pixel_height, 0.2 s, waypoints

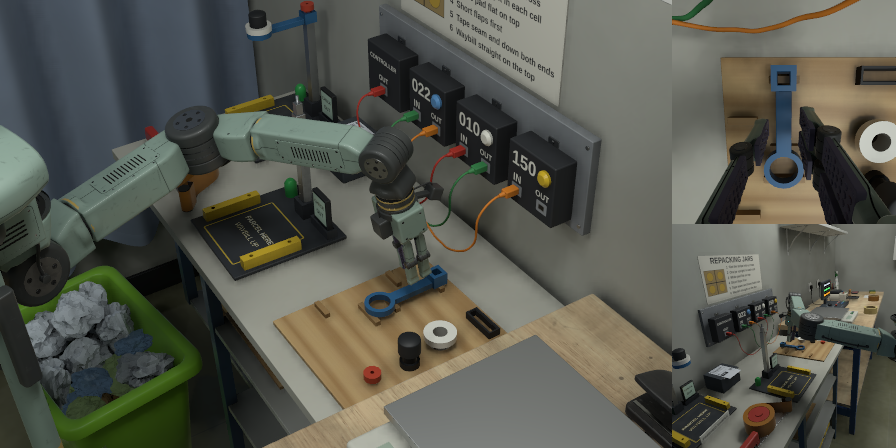R 71 1081 1330, 16 98 9, 50 0 -86, 30. Camera 1165, -3 60 80, 100 6 0

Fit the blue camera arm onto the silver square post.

R410267077
